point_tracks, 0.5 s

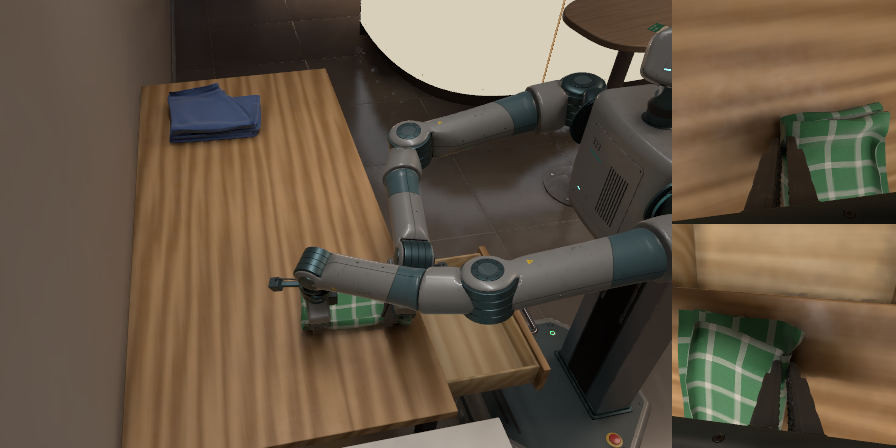R 121 225 1438, -15 60 78, 12 80 -59, 8. L -43 239 1424, 0 58 81, -14 -81 58, 8. Base. Camera 1972, 0 -73 -68
0: (397.6, 291.7, 1.344)
1: (385.1, 312.4, 1.447)
2: (387.2, 323.1, 1.430)
10: (315.5, 300.4, 1.326)
11: (315.9, 319.3, 1.432)
12: (317.4, 330.2, 1.416)
base: (0.000, 0.000, 0.000)

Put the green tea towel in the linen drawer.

0: (398.3, 274.4, 1.324)
1: (385.7, 297.1, 1.426)
2: (387.6, 306.8, 1.411)
10: (315.2, 283.2, 1.305)
11: (315.6, 304.4, 1.410)
12: (316.9, 313.9, 1.396)
